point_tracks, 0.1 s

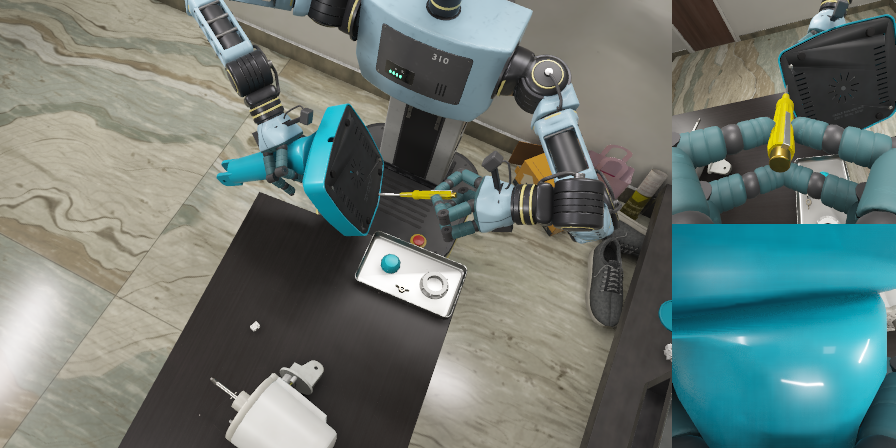R -64 -74 1182, 41 88 22, -51 43 -75, 19, tips 19 -20 108, 19 15 111, -19 14 128, -19 -10 107. L 147 -31 996, -87 -2 48, 38 -64 67, 6, tips 19 10 107, 19 -12 107, -19 -5 108, -19 5 108. Camera 1157, 5 -47 -88
0: (272.9, 124.2, 1.155)
1: (306.5, 179.4, 1.197)
2: (295.0, 187.3, 1.168)
3: (0.019, -0.020, 0.108)
4: (0.019, 0.015, 0.111)
5: (-0.019, 0.014, 0.128)
6: (-0.019, -0.010, 0.107)
10: (505.4, 203.6, 0.938)
11: (431.0, 198.1, 1.004)
12: (426.3, 208.2, 0.987)
13: (0.019, 0.010, 0.107)
14: (0.019, -0.012, 0.107)
15: (-0.019, -0.005, 0.108)
16: (-0.019, 0.005, 0.108)

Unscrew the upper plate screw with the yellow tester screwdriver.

0: (272.6, 123.7, 1.155)
1: (304.4, 180.2, 1.190)
2: (297.3, 185.1, 1.172)
3: (0.019, -0.007, 0.098)
4: (0.019, 0.001, 0.100)
5: (-0.019, 0.008, 0.127)
6: (-0.019, 0.007, 0.084)
10: (496.3, 192.0, 0.952)
11: (421.8, 191.4, 1.013)
12: (419.8, 201.8, 1.004)
13: (0.019, -0.002, 0.098)
14: (0.019, 0.008, 0.088)
15: (-0.019, 0.015, 0.087)
16: (-0.019, -0.015, 0.087)
